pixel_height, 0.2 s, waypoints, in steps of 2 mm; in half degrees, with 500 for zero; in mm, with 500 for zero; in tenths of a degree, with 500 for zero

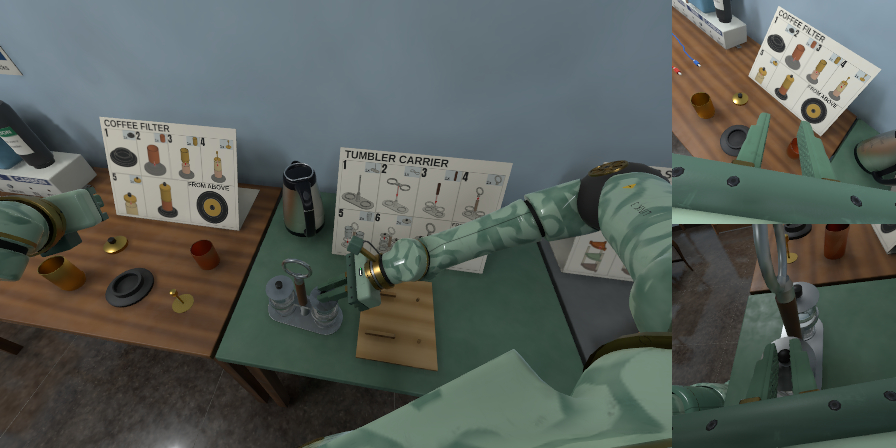R -25 557 294, -82 58 -1, -2 0 100, 14. L -401 317 317, -35 54 77, 91 0 42, 31. Base. Camera 1464, 0 75 66, 100 0 0

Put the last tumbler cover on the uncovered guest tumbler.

R323293450500500500486 L079205574 B500500500
